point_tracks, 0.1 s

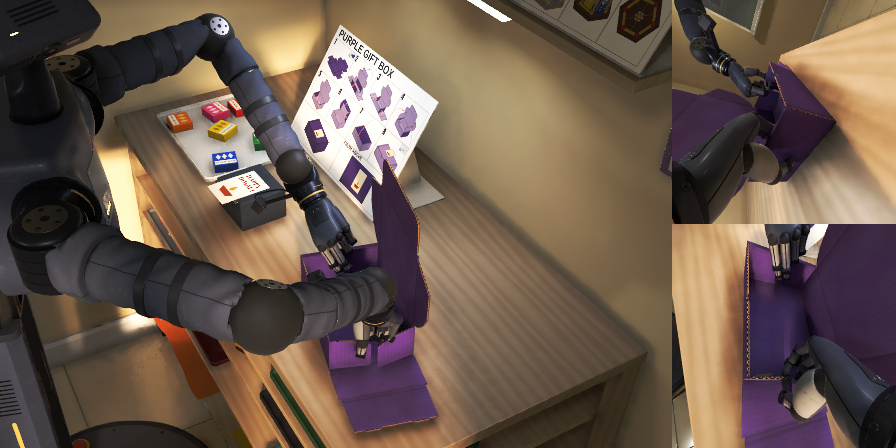R 45 230 1548, -18 87 45, 31 -39 87, 0, tips 13 38 106, 20 52 104, 7 45 62, -10 43 56, -22 41 49. L 14 83 1736, 49 73 49, -16 -47 87, 6, tips 14 -35 124, 23 -55 124, 6 -55 123, -10 -44 55, -22 -41 51. Base. Camera 1178, 0 -79 -62
0: (373.1, 295.5, 1.494)
1: (358.4, 354.4, 1.539)
2: (361.6, 348.6, 1.557)
3: (0.013, 0.038, 0.106)
4: (0.020, 0.052, 0.104)
5: (0.007, 0.045, 0.062)
6: (-0.010, 0.043, 0.056)
7: (-0.022, 0.041, 0.049)
10: (312.3, 220.9, 1.678)
11: (341.1, 261.1, 1.748)
12: (343.2, 267.7, 1.725)
13: (0.014, -0.035, 0.124)
14: (0.023, -0.055, 0.124)
15: (0.006, -0.055, 0.123)
16: (-0.010, -0.044, 0.055)
17: (-0.022, -0.041, 0.051)
base: (0.000, 0.000, 0.000)

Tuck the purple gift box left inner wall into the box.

0: (372.4, 297.9, 1.508)
1: (355.8, 356.5, 1.551)
2: (358.8, 351.0, 1.569)
3: (0.021, 0.059, 0.091)
4: (0.022, 0.039, 0.096)
5: (0.007, 0.045, 0.063)
6: (-0.011, 0.042, 0.056)
7: (-0.022, 0.042, 0.051)
10: (314.0, 227.9, 1.690)
11: (341.6, 268.6, 1.758)
12: (343.3, 273.8, 1.741)
13: (0.016, -0.046, 0.120)
14: (0.022, -0.053, 0.123)
15: (0.006, -0.054, 0.122)
16: (-0.010, -0.042, 0.056)
17: (-0.022, -0.041, 0.052)
